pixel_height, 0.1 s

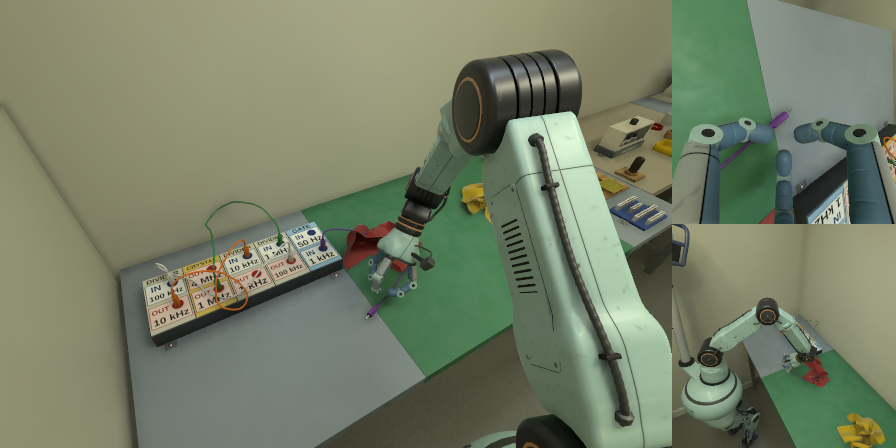R 107 620 471, -36 81 -47, -93 -29 21, 25, tips 0 -21 132, 18 10 132, -18 10 132. Base. Camera 671, 1 66 75, 100 -1 0

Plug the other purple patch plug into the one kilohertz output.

R378294046500501500501t500500500i501500499m500499499 B500500500
